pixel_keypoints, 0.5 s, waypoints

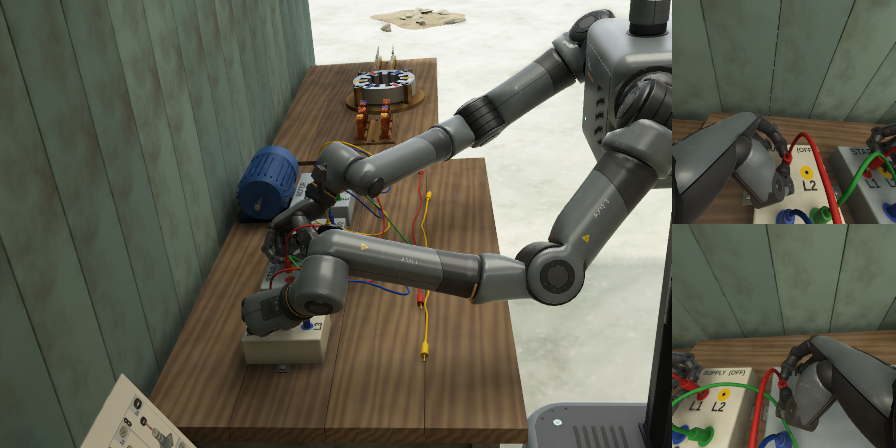R -93 79 1426, 0 97 -23, -91 9 41, 0, tips 15 34 108, 25 57 110, 6 46 62, -14 44 56. L -111 158 1295, 8 30 95, 98 -21 -1, 1, tips 17 -33 108, 25 -55 110, 6 -45 63, -14 -43 56. Base. Camera 814, -10 -88 -47

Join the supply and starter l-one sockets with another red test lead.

R452473501457561500445563502t504513494i499487492m500500500r500500500 L425617501441635501432638501t504486493i499512492m500500500r500499500 B500500500
